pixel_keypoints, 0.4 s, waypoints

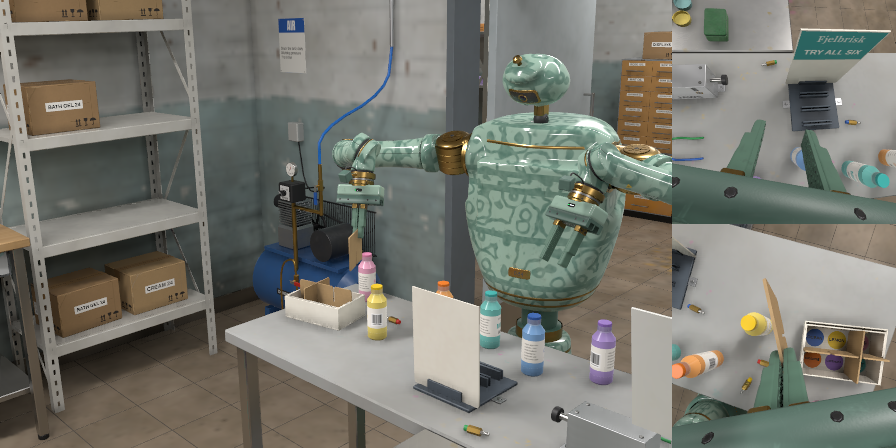R 55 24 1871, -7 100 -7, -95 -4 30, 2. L 438 67 1494, -45 89 -2, -46 -21 86, 40. Base. Camera 765, -3 -96 -26

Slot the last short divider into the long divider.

R510458539505526541501524541 L743469500706543500727554500 B500500500
